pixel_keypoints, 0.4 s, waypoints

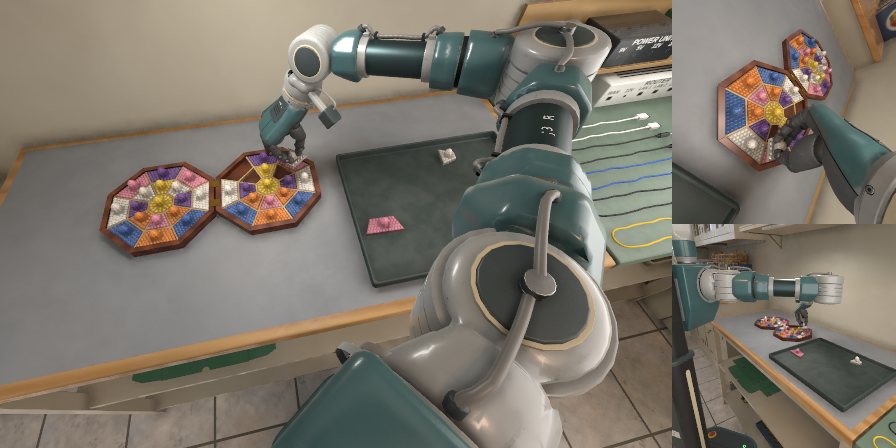R -95 -153 651, 14 32 94, -92 38 1, 7, tips 14 35 124, 25 55 126, 6 58 125, -10 43 56, -22 42 51. Base. Head -46 57. Camera 1344, 0 -54 -84

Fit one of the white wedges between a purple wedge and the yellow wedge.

R422343508447391508439397508t503518494i497489496m500493496r500500500l500500500 B500500500 E500500
